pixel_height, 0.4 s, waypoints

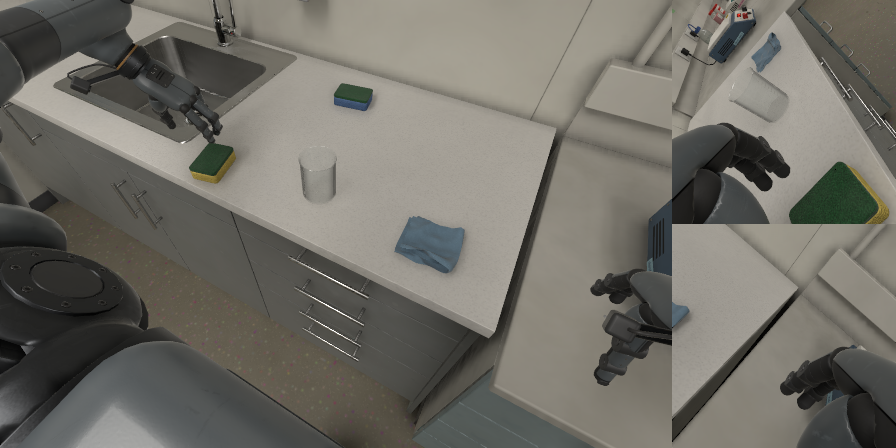R 332 415 162, 0 100 0, 47 -1 88, 96, tips 17 -11 123, 29 104 124, 6 105 125, -13 41 67. L -303 451 609, 5 98 21, -95 -2 31, 84, tips 16 3 123, 28 -97 125, 6 -98 125, -13 -41 66. Camera 555, 0 79 62, 100 0 0

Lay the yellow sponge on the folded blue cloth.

R607329141500500500499t500500500i500501500m500500500r500500500 L199137084500499500499t500500500i500501500m500500499r500500500
